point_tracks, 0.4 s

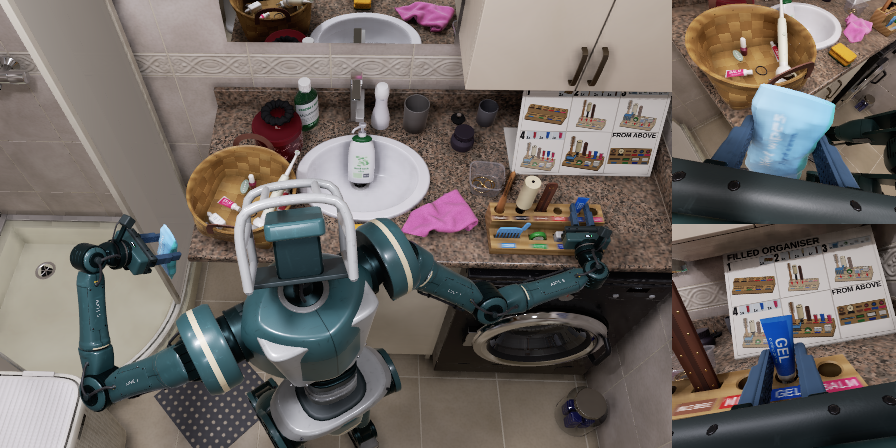R 672 -42 1613, 6 -83 56, 100 1 -10, 25. L -416 56 1448, 61 -9 79, 64 64 -42, 61. Base. Camera 2327, -2 -54 -84
0: (586.2, 244.5, 1.546)
1: (570.0, 207.6, 1.616)
2: (586.8, 207.7, 1.611)
10: (123.8, 251.9, 1.354)
11: (175.7, 256.6, 1.431)
12: (158.7, 235.0, 1.465)
base: (0.000, 0.000, 0.000)

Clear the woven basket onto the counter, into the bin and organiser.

0: (585.2, 246.4, 1.555)
1: (569.8, 209.6, 1.624)
2: (585.1, 209.7, 1.620)
10: (123.7, 251.9, 1.353)
11: (175.4, 256.3, 1.431)
12: (158.9, 235.3, 1.465)
